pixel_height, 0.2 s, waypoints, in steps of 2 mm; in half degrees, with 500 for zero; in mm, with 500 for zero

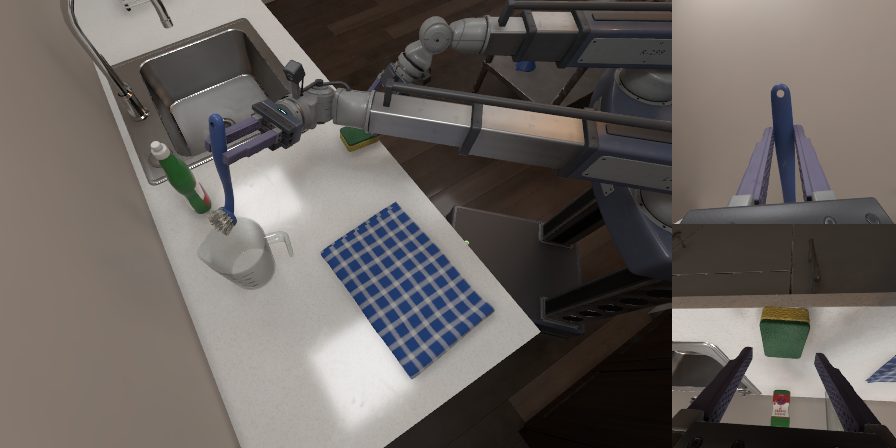R 69 645 621, -57 79 -24, 39 0 -92, 80. L -174 371 303, -54 -37 -76, -79 -10 61, 24. Camera 1623, -2 90 44, 100 2 0

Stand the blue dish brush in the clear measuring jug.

R367118489500500500500 L218158627494498493494
